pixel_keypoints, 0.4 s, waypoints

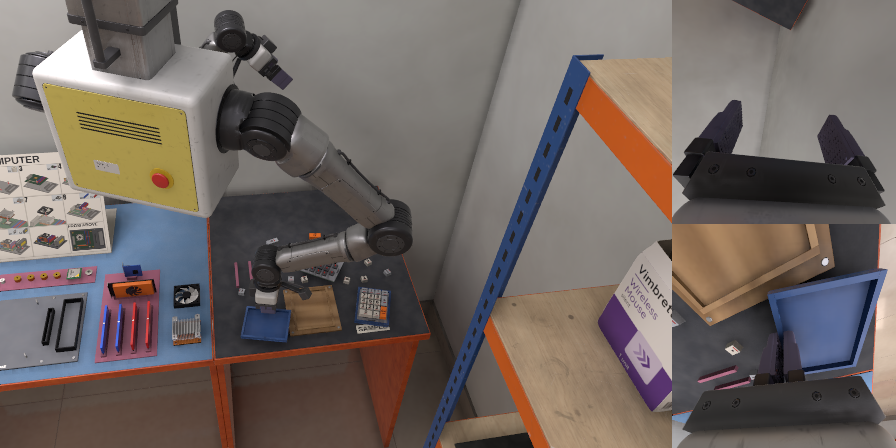R -180 222 1557, -7 71 70, -6 70 -71, 5. L -152 -394 1507, 56 36 75, -43 -65 63, 94. Base. Camera 1298, 7 -71 -70

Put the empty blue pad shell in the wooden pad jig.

R465572509465613506461618511 L409231500 B500500500
